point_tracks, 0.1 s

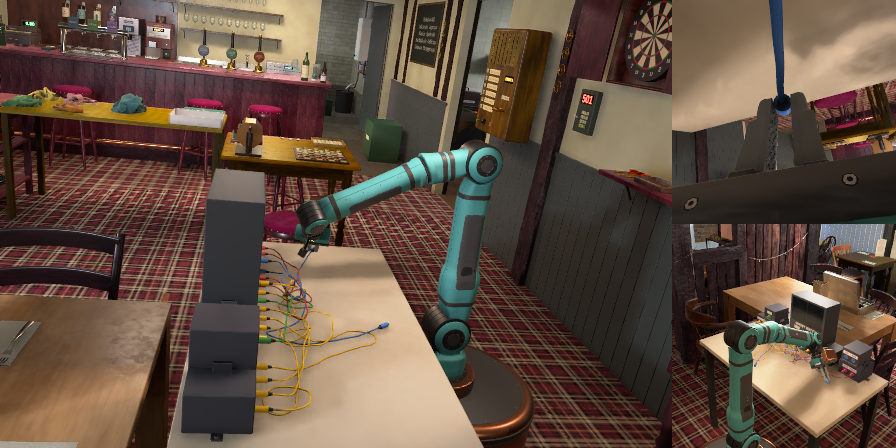R -78 80 1937, -3 45 89, -99 -13 4, 13. Camera 767, 12 -94 -32
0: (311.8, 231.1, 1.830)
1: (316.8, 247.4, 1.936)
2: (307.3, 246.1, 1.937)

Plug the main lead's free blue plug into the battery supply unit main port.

0: (313.2, 226.5, 1.828)
1: (310.5, 241.3, 1.936)
2: (304.6, 241.0, 1.932)
